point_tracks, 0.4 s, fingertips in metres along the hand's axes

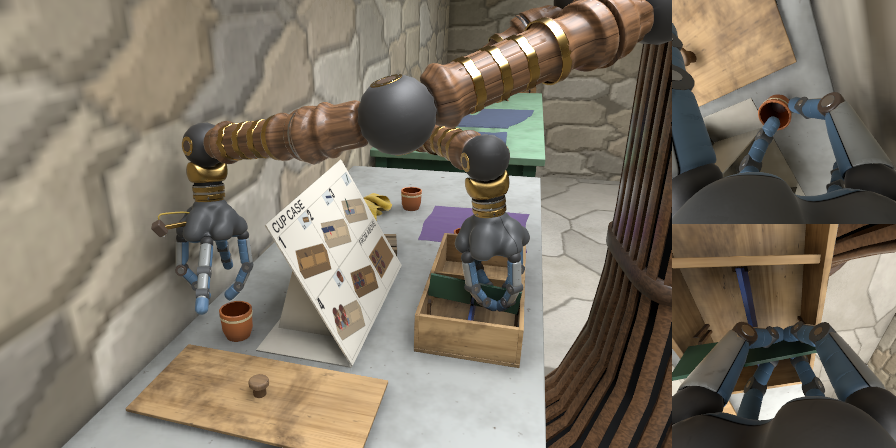R 309 145 1075, 17 93 34, 42 24 -87, 6, tips 0 -12 177, 11 -2 176, -2 14 178, -12 4 177. L -230 131 1086, 4 98 18, -100 5 -3, 26, tips 0 23 179, 146 0 158, 0 -23 179, -146 0 158. Base. Camera 624, -3 -93 -38
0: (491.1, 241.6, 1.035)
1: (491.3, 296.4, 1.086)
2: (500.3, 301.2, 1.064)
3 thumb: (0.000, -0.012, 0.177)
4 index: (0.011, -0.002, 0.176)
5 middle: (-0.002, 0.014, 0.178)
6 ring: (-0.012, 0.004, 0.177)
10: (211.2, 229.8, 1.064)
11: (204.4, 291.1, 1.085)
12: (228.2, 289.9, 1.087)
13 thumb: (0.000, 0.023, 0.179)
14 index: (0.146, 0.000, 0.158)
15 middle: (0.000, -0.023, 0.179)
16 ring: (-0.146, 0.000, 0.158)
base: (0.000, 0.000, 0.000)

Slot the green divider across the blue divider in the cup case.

0: (491.0, 244.4, 1.036)
1: (491.9, 299.5, 1.086)
2: (498.9, 303.3, 1.068)
3 thumb: (0.000, 0.001, 0.170)
4 index: (-0.005, 0.000, 0.166)
5 middle: (0.000, -0.006, 0.166)
6 ring: (0.006, 0.000, 0.166)
10: (211.1, 229.9, 1.064)
11: (204.2, 291.2, 1.085)
12: (228.2, 290.0, 1.086)
